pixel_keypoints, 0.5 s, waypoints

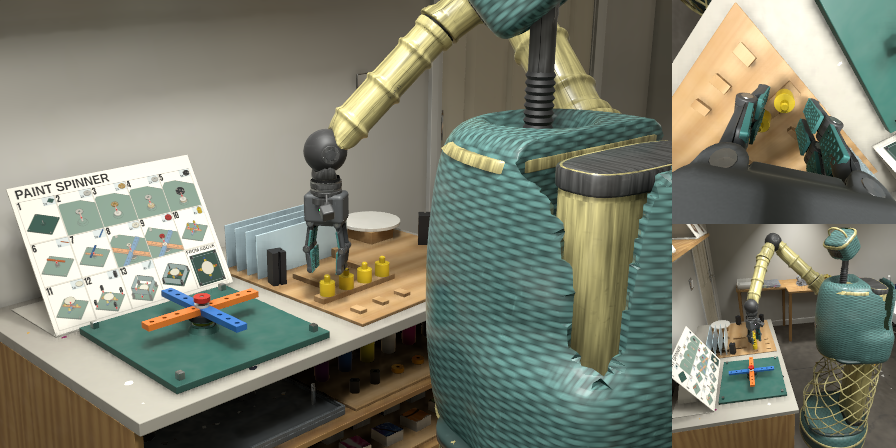R -18 77 1932, 1 96 28, -96 -6 26, 47. Base. Camera 731, -1 -96 -29

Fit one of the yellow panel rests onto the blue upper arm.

R488501508505586507475582508 B500500500
